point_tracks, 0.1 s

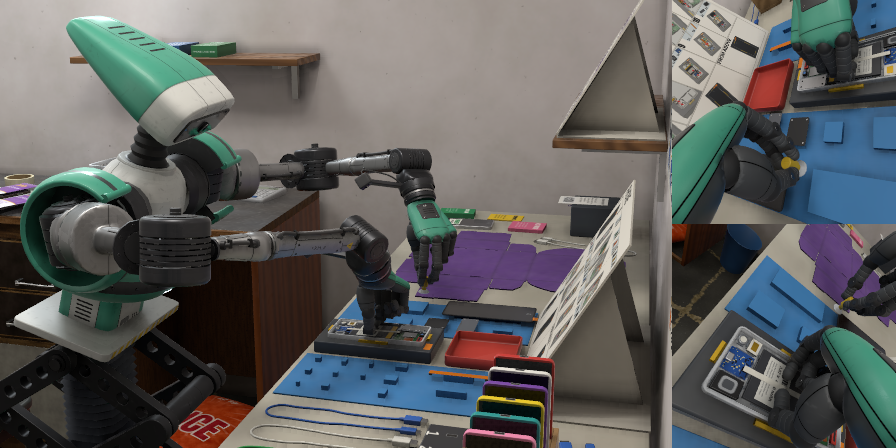R 66 185 1632, 2 97 25, 33 -24 91, 3, tips 18 34 106, 18 60 108, 6 43 74, -10 40 66, -22 39 59. L 161 96 1757, 2 97 25, -31 -23 92, 4, tips 15 -36 125, 24 -55 126, 5 -55 125, -10 -43 56, -22 -42 51. Base. Camera 614, -2 -97 -25
0: (373.5, 264.2, 1.602)
1: (372.1, 334.0, 1.622)
2: (376.1, 329.4, 1.642)
3: (0.018, 0.034, 0.106)
4: (0.018, 0.060, 0.108)
5: (0.006, 0.043, 0.074)
6: (-0.010, 0.040, 0.066)
7: (-0.022, 0.039, 0.059)
10: (423.4, 211.9, 1.727)
11: (420.5, 273.6, 1.768)
12: (425.6, 277.4, 1.746)
13: (0.015, -0.036, 0.125)
14: (0.024, -0.055, 0.126)
15: (0.005, -0.055, 0.125)
16: (-0.010, -0.043, 0.056)
17: (-0.022, -0.042, 0.051)
base: (0.000, 0.000, 0.000)

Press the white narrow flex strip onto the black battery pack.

0: (373.4, 264.0, 1.604)
1: (372.0, 333.8, 1.624)
2: (376.0, 329.2, 1.645)
3: (0.017, 0.033, 0.106)
6: (-0.010, 0.040, 0.065)
10: (423.3, 211.7, 1.727)
11: (420.8, 273.8, 1.766)
12: (425.0, 276.9, 1.748)
13: (0.016, -0.047, 0.121)
14: (0.022, -0.048, 0.123)
15: (0.005, -0.050, 0.122)
16: (-0.010, -0.043, 0.057)
17: (-0.021, -0.042, 0.051)
